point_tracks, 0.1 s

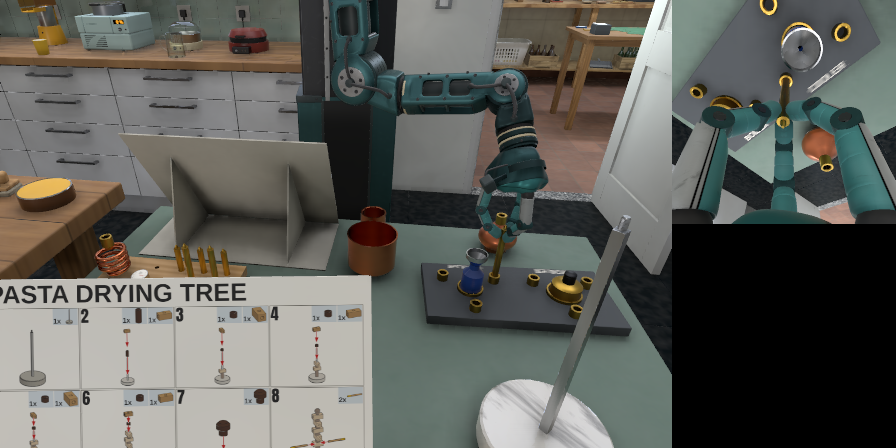R 304 15 785, 0 88 47, -20 -46 86, 5, tips 0 -12 150, 10 6 150, -9 5 150. Base. Camera 550, -1 -86 -51
0: (516.3, 168.7, 0.728)
1: (507.2, 234.6, 0.774)
2: (499.7, 227.9, 0.796)
3: (0.000, -0.012, 0.150)
4: (0.010, 0.006, 0.150)
5: (-0.009, 0.005, 0.150)
base: (0.000, 0.000, 0.000)

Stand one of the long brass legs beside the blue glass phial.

0: (515.5, 171.9, 0.731)
1: (508.0, 238.6, 0.773)
2: (497.8, 229.4, 0.803)
3: (0.000, 0.010, 0.137)
4: (-0.015, -0.009, 0.130)
5: (0.016, -0.009, 0.131)
